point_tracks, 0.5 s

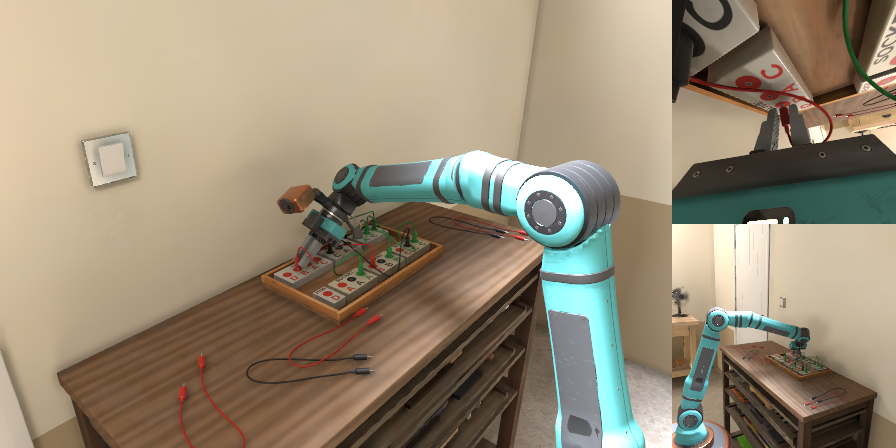R -84 88 1215, -57 82 -4, 53 34 -78, 16. Base. Camera 632, -1 -91 -41
0: (328.7, 218.9, 1.219)
1: (296.8, 256.5, 1.229)
2: (303.8, 262.3, 1.201)
base: (0.000, 0.000, 0.000)

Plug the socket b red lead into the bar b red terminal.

0: (328.1, 218.0, 1.219)
1: (297.7, 256.9, 1.222)
2: (301.7, 260.2, 1.207)
